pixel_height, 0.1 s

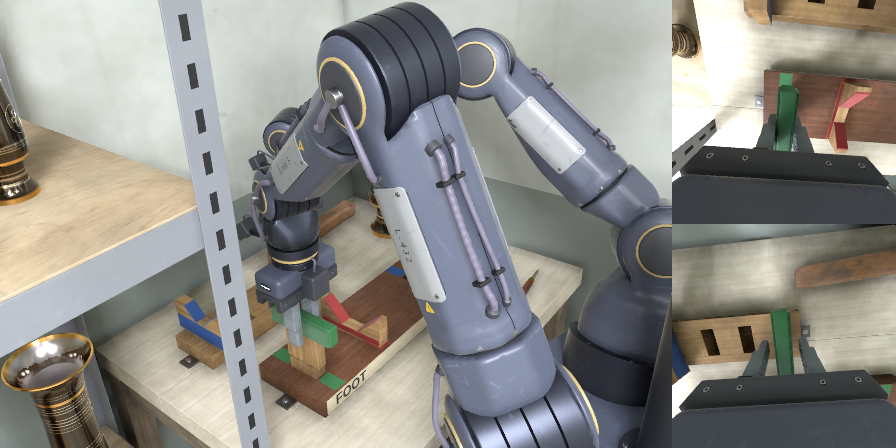R -111 571 966, -6 100 5, 65 0 76, 42. L -80 557 716, 1 100 0, 65 0 76, 21. Camera 653, -3 48 88, 100 6 0

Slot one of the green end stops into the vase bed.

R293252076500500500500 L303338082500500500479
